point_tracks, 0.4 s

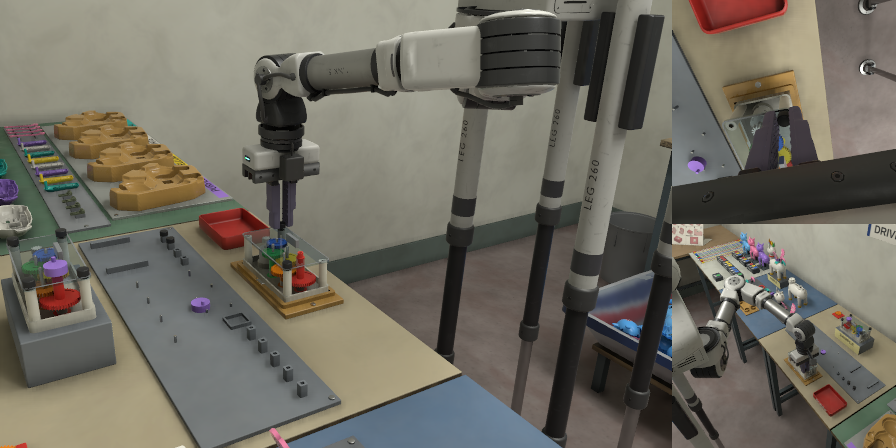R -87 -8 1035, -3 93 37, 85 -17 50, 12. Base. Camera 457, 3 -93 -38
0: (280.4, 144.8, 0.990)
1: (270.9, 219.8, 1.027)
2: (289.1, 216.5, 1.043)
base: (0.000, 0.000, 0.000)

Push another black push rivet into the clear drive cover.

0: (279.9, 156.8, 0.997)
1: (274.3, 230.2, 1.037)
2: (285.7, 228.0, 1.047)
